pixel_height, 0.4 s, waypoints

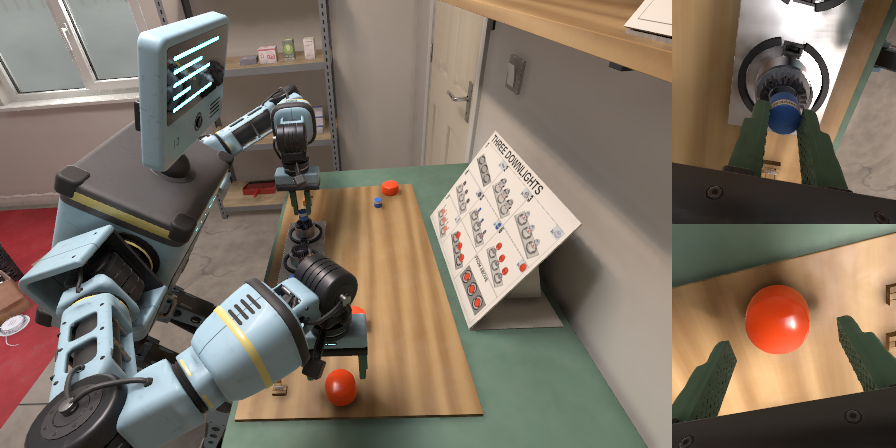R -45 575 374, 0 100 -1, -100 0 2, 80. L -135 537 845, -1 100 0, -100 -1 3, 23. Base. Camera 643, -5 57 82, 100 8 0

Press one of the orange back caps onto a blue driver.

R339379047 L302211100500500500477
